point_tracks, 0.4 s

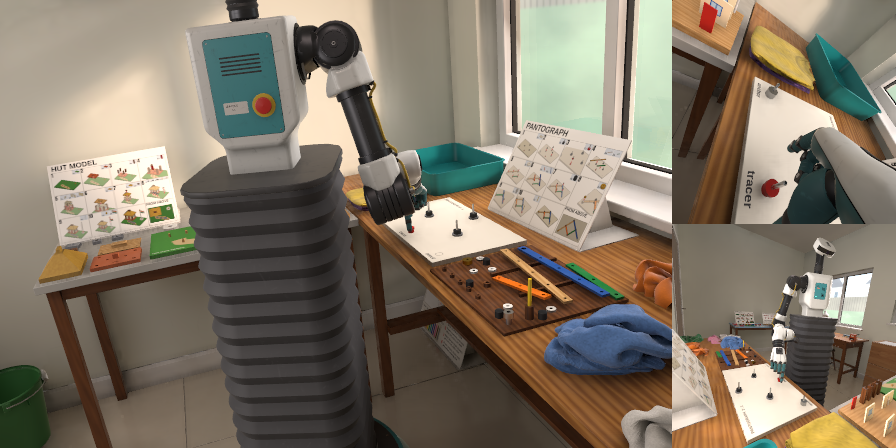R 218 -11 1679, 15 93 34, 14 -36 92, 73, tips 15 -13 123, 15 106 124, 6 44 75, -9 40 66, -21 39 59. Base. Camera 634, -12 -93 -34
0: (404.6, 180.4, 1.638)
1: (408.6, 224.9, 1.636)
2: (409.2, 213.8, 1.722)
3: (0.015, -0.013, 0.123)
4: (0.015, 0.106, 0.124)
5: (0.006, 0.044, 0.075)
6: (-0.009, 0.040, 0.066)
7: (-0.021, 0.039, 0.059)
base: (0.000, 0.000, 0.000)

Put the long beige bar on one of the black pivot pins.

0: (408.9, 172.2, 1.657)
1: (411.9, 214.9, 1.666)
2: (413.9, 206.8, 1.730)
3: (0.015, 0.004, 0.123)
4: (0.015, 0.095, 0.126)
5: (0.007, 0.044, 0.075)
6: (-0.009, 0.040, 0.065)
